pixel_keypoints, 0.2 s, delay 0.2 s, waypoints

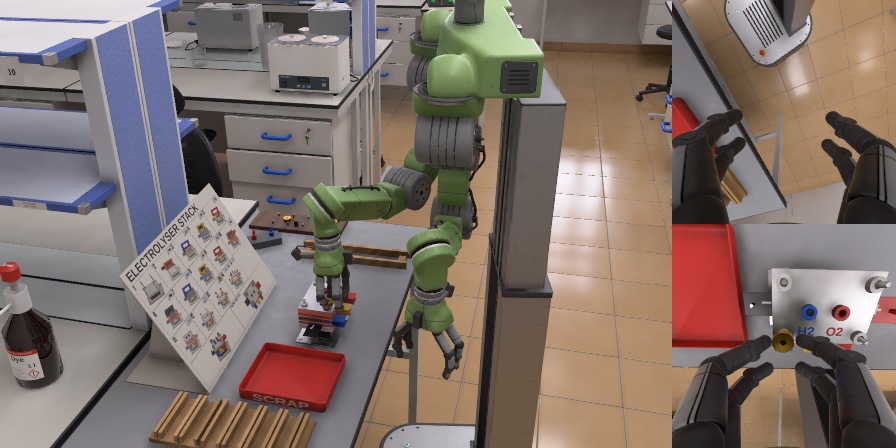R -2 179 1680, 10 88 46, 23 -47 85, 26, tips 18 -21 146, 18 21 147, -18 21 146, -18 -21 147. L 188 274 1468, 4 88 48, 79 27 -56, 93, tips 18 54 147, 18 -54 147, -18 -55 146, -18 55 147. Base. Camera 1076, -4 -88 -48

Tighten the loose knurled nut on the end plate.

R493547500496619502499605498t500504500i500494500m500496500r500505500 L591626500615713499566682501t500500500i500499500m500499500r500501500 B500500500
